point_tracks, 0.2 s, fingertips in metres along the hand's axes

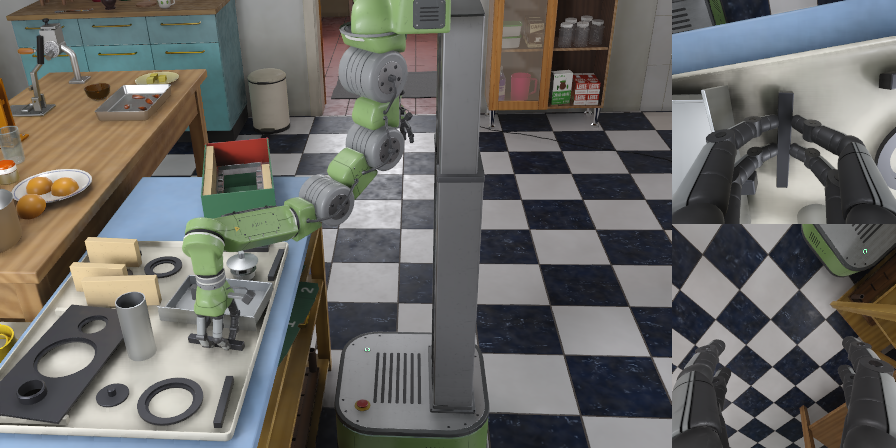R 198 -276 2469, 5 87 49, -76 35 -55, 126, tips 18 -74 147, 18 74 147, -18 74 147, -18 -74 147. L -247 250 1532, 5 87 49, -28 48 -83, 11, tips 18 14 144, 18 -13 144, -18 -13 144, -18 13 144. Base. Camera 1756, -5 -87 -49
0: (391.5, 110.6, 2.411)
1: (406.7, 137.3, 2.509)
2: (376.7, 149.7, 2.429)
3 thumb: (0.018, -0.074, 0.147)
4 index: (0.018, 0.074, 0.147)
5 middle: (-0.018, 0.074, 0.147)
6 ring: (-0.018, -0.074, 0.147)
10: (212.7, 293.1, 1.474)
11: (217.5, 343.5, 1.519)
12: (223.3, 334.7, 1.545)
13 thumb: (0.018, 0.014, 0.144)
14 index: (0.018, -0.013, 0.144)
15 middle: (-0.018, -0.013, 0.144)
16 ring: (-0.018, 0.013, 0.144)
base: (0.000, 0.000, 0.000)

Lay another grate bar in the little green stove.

0: (391.5, 110.6, 2.411)
1: (406.8, 137.4, 2.509)
2: (376.8, 149.6, 2.429)
10: (212.3, 289.9, 1.470)
11: (218.1, 338.9, 1.520)
12: (221.9, 333.2, 1.537)
13 thumb: (0.018, 0.004, 0.140)
14 index: (0.018, 0.002, 0.137)
15 middle: (-0.018, 0.003, 0.137)
16 ring: (-0.018, -0.004, 0.136)
